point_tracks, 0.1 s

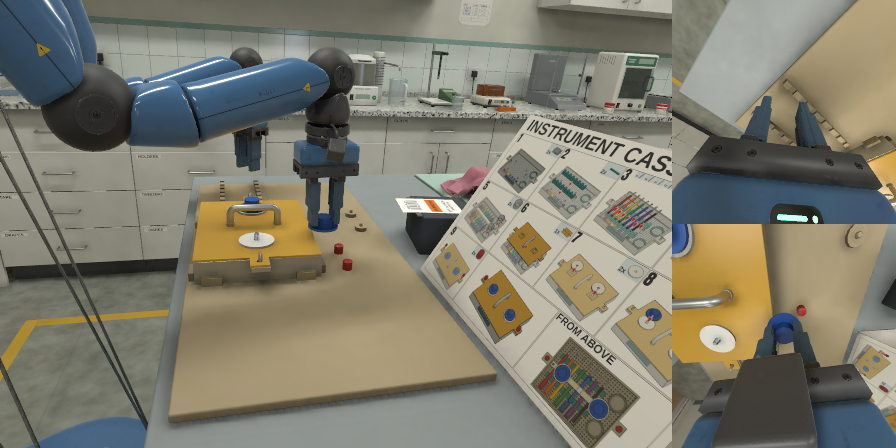R -21 -14 747, -5 92 38, 94 -9 34, 27. L -211 -144 1080, -5 92 38, 75 29 -60, 35. Base. Camera 355, 6 -92 -38
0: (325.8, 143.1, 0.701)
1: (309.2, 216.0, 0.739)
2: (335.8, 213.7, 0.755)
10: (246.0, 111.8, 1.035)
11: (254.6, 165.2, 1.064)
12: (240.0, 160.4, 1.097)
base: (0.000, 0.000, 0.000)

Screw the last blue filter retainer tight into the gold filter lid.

0: (300.5, 139.4, 0.684)
1: (292.7, 214.1, 0.724)
2: (304.2, 212.5, 0.733)
10: (246.0, 111.9, 1.035)
11: (254.6, 165.2, 1.064)
12: (240.0, 160.4, 1.097)
